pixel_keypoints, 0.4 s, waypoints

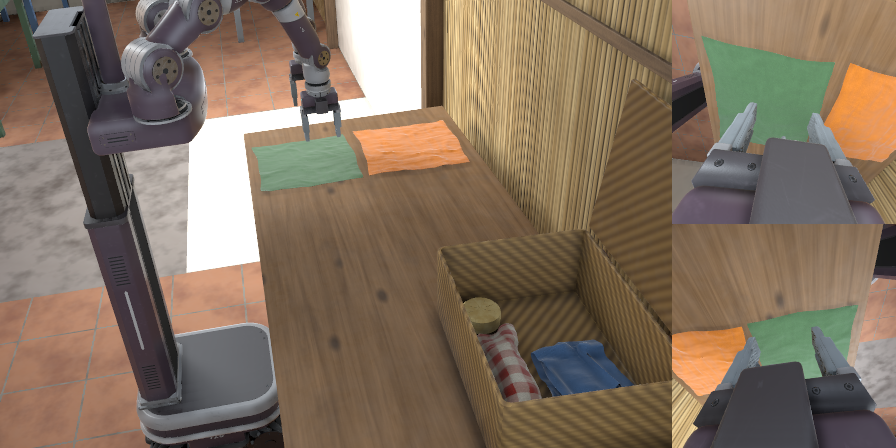R -37 -250 1926, 8 83 55, -98 16 -10, 75. L -83 -383 2145, 6 84 54, 98 -14 10, 74. Base. Camera 1011, -8 -84 -54

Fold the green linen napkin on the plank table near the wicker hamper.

R482303500 L469257500487310500457316500 B477545500
